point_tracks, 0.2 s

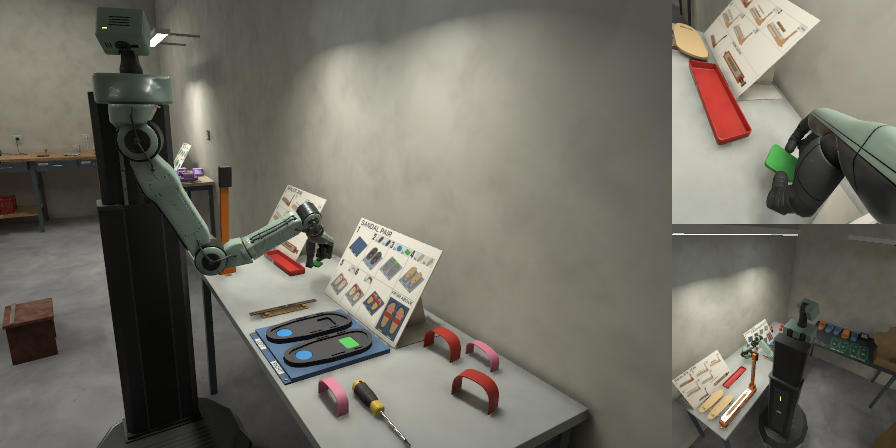R -76 155 1632, -9 95 31, 44 -24 87, 20, tips 23 29 129, 23 83 130, 8 53 78, -13 50 69. Base. Camera 644, 1 -97 -26
0: (317.3, 234.1, 1.595)
1: (312.3, 265.8, 1.615)
2: (317.3, 262.4, 1.649)
3: (0.023, 0.029, 0.129)
4: (0.023, 0.083, 0.130)
5: (0.008, 0.053, 0.078)
6: (-0.013, 0.050, 0.069)
base: (0.000, 0.000, 0.000)

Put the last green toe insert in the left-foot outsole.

0: (318.3, 236.5, 1.537)
1: (311.2, 267.4, 1.570)
2: (315.1, 265.3, 1.590)
3: (0.023, 0.031, 0.128)
4: (0.024, 0.079, 0.129)
